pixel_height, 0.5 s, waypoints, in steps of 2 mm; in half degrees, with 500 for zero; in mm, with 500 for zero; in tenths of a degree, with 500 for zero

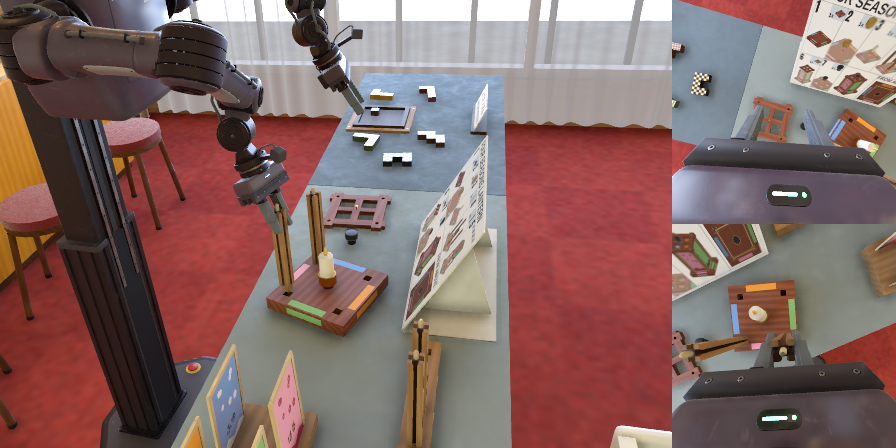R -152 677 1073, 35 91 -21, -53 0 -85, 23. L 22 560 1412, 50 87 -2, -3 0 -100, 58. Base. Camera 1694, -3 54 84, 100 6 0

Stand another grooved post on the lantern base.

R281224508500500500477 L358103567 B500500500
